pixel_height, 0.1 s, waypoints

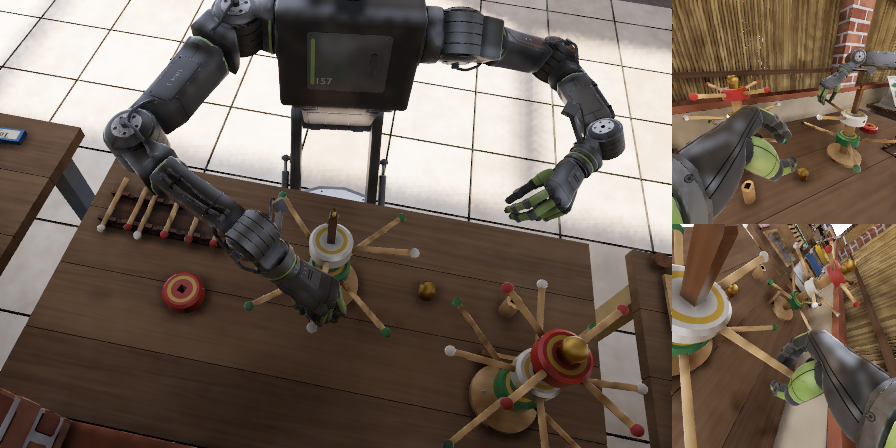R 5 859 339, -4 98 -21, 99 0 -17, 30, tips 15 24 124, 24 69 125, 6 69 125, -10 39 63, -21 39 58. L 393 811 552, -73 68 -10, 23 38 89, 30, tips 15 -24 125, 24 -69 126, 6 -69 125, -10 -40 66, -21 -39 60. Base. Camera 1073, 4 85 52, 100 -5 0

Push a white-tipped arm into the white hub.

R309340200500500500499t500500500i500500500m500500500r500500502l500500501 L512204262501500501499t500500500i500501500m500500500r499500500l500501499 B500500499
